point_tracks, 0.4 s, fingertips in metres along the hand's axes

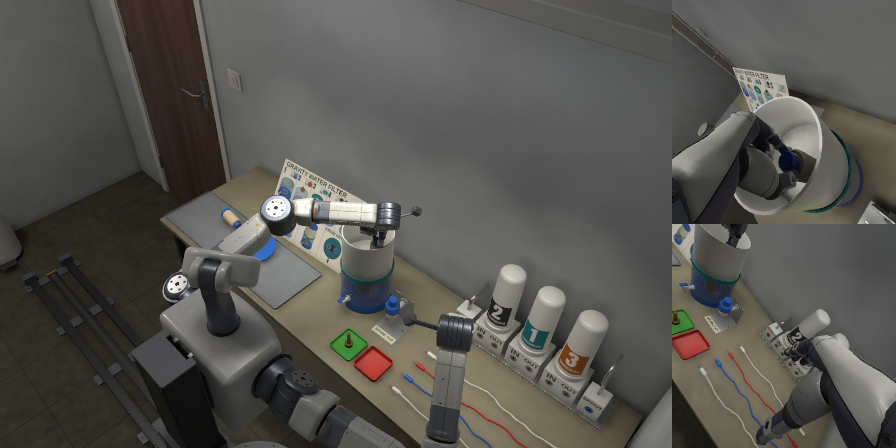R 274 301 1325, 1 74 67, 37 -63 69, 96, tips 15 -12 123, 21 106 124, 4 106 125, -13 107 122, -28 104 102. L 133 52 1752, 1 74 68, 34 63 -70, 12, tips 15 -27 124, 15 -64 125, 7 -44 68, -10 -40 60, -21 -40 54. Base. Camera 1519, -1 -74 -67
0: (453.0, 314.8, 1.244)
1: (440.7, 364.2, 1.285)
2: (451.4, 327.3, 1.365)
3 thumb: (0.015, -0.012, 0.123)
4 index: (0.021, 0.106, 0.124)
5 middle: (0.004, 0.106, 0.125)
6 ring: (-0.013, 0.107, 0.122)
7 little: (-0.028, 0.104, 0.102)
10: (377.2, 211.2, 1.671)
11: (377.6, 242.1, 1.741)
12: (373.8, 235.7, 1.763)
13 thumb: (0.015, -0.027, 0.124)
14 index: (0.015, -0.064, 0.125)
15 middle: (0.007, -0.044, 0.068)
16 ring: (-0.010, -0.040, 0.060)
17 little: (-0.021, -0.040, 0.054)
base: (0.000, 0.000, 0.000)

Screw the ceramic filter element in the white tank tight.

0: (453.0, 314.5, 1.245)
1: (440.7, 363.9, 1.286)
2: (451.5, 327.2, 1.366)
10: (377.4, 212.9, 1.676)
11: (374.8, 242.6, 1.750)
12: (377.1, 238.7, 1.763)
13 thumb: (0.016, -0.042, 0.120)
14 index: (0.018, -0.049, 0.120)
15 middle: (0.007, -0.044, 0.064)
16 ring: (-0.010, -0.041, 0.057)
17 little: (-0.021, -0.041, 0.052)
